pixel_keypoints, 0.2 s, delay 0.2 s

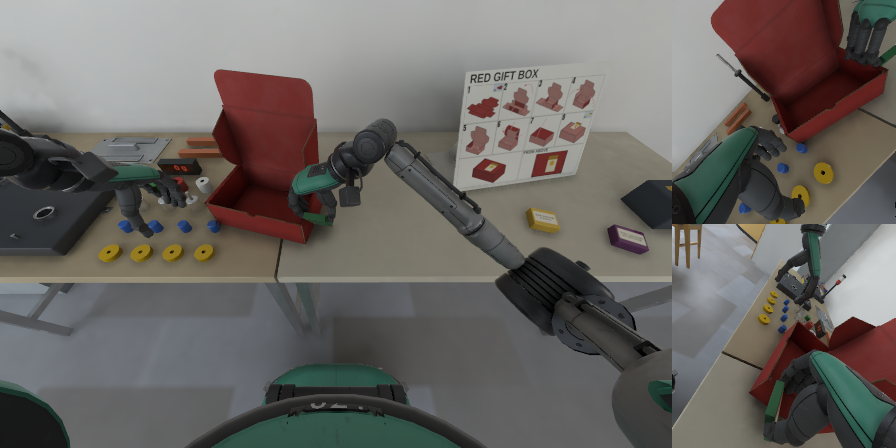R -54 -23 498, -5 58 81, -97 -21 9, 44, tips 15 5 124, 21 65 123, 4 64 123, -12 72 122, -27 90 109. L -338 -17 439, -2 70 71, -20 69 -69, 69, tips 15 -4 125, 21 -89 125, 4 -89 125, -12 -90 122, -27 -91 108. Base. Head 0 45. Camera 1275, 0 -61 -80

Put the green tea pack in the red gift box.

R472419502486485503465478501t501517499i500498501m500502501r500499500l500500500 L290402508312507511343465501t500497500i500505500m500505500r500505500l500504501 B500500500
